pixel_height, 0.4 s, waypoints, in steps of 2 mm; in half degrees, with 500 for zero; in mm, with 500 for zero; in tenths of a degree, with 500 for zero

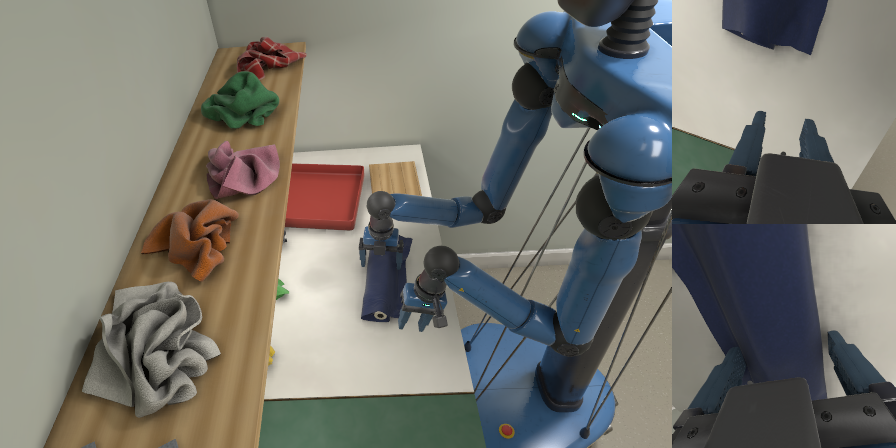R 48 1070 981, -1 100 1, -99 -1 16, 94. L 106 1008 716, -26 97 0, 97 26 -1, 40. Base. Camera 1855, -5 68 73, 100 8 0

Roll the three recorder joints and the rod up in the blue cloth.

R380261392500500500492 L411322423 B500500500
